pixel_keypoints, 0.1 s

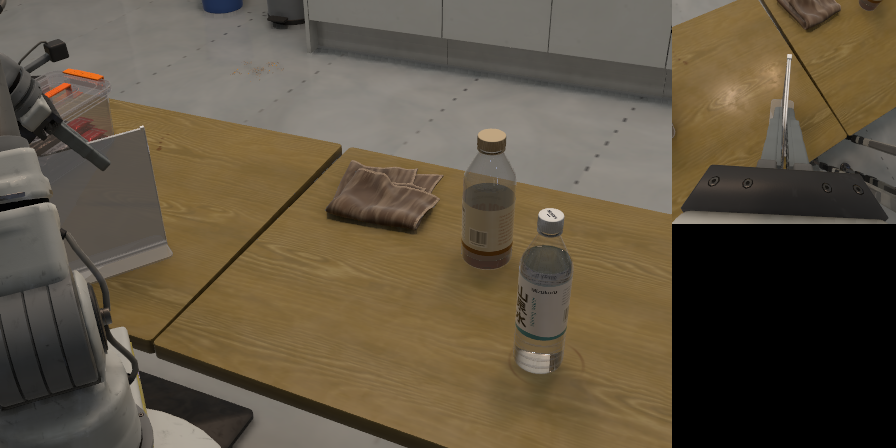R -340 -92 1280, 55 51 67, 47 47 -75, 4. Camera 801, -6 -83 -56

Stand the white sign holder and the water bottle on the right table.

R200330500259389512270418489
